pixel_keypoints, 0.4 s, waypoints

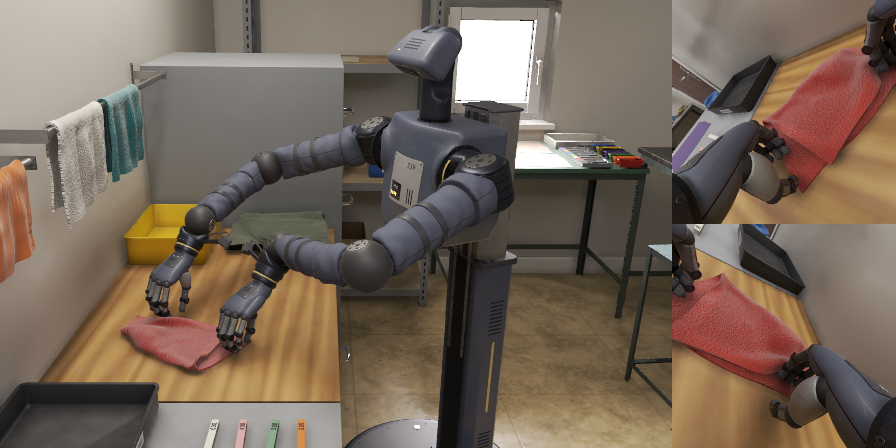R -383 204 1558, -4 96 29, -56 22 -80, 32, tips 15 23 124, 21 70 125, 4 70 125, -13 71 121, -28 73 110. L -212 253 1426, -5 95 30, 72 -17 67, 32, tips 15 -23 124, 21 -70 125, 4 -70 125, -13 -71 122, -27 -73 109. Base. Camera 731, 1 -94 -33

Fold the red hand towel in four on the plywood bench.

R337556500348622502329633498t500500500i500500500m500500500r500500500l500501500 L402591505410663504394672505t500500500i500500500m500500500r500499500l500500500 B500500500
